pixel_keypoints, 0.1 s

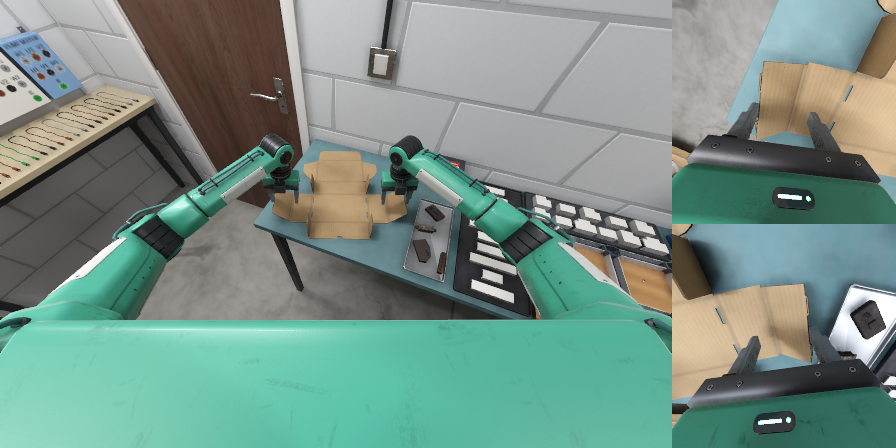R 210 -85 798, 8 56 83, 100 -2 -8, 73. L -184 -90 803, -8 56 82, 100 5 7, 73. Base. Head 0 56. Camera 672, 0 -56 -83

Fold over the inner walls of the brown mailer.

R552425497535463496559462498 L455423495470461494447460497 E500500
